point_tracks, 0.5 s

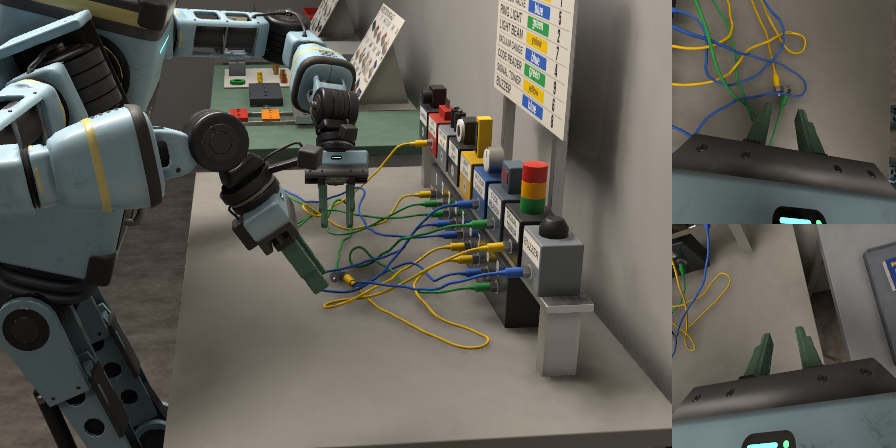R -25 63 1188, 55 77 32, 9 32 -94, 33. L 2 -7 1686, 2 97 -26, -100 1 -4, 33. Base. Camera 649, 0 -94 -33
0: (257.6, 198.2, 1.149)
1: (312.7, 266.5, 1.212)
2: (315.9, 282.6, 1.163)
10: (334.9, 153.8, 1.717)
11: (320.9, 219.3, 1.685)
12: (351.2, 219.1, 1.687)
base: (0.000, 0.000, 0.000)

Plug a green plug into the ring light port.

0: (257.6, 198.4, 1.149)
1: (312.7, 266.7, 1.212)
2: (315.9, 282.7, 1.163)
10: (337.6, 181.7, 1.724)
11: (320.4, 246.9, 1.694)
12: (350.5, 247.5, 1.691)
